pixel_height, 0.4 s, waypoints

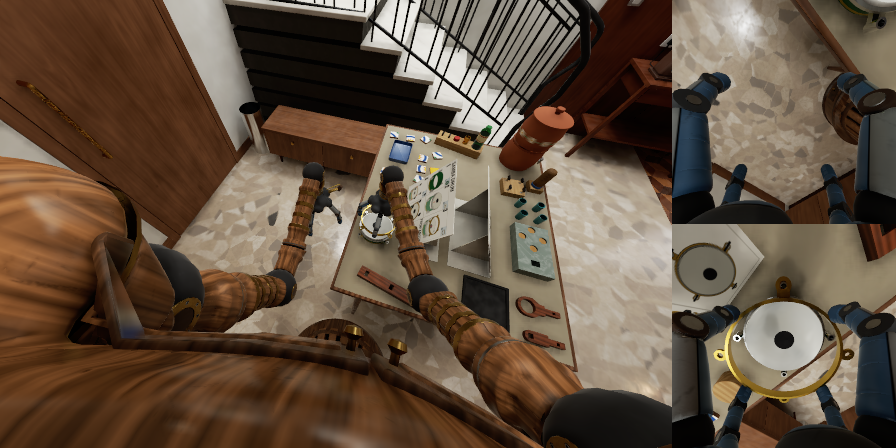R 202 896 554, 0 100 0, -95 0 32, 162, tips 0 -92 180, 91 0 179, 0 90 179, -90 0 179. L -82 899 576, 0 100 1, 94 0 -33, 191, tips 0 105 179, 105 0 179, 0 -105 179, -105 0 179. Base. Camera 1018, 0 86 50, 100 0 0

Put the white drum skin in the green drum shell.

R377219103500500500485t501513501i479501501m502483501r518499501 L318214119500500500499t500500500i500500500m500500500r501500500 B500500500
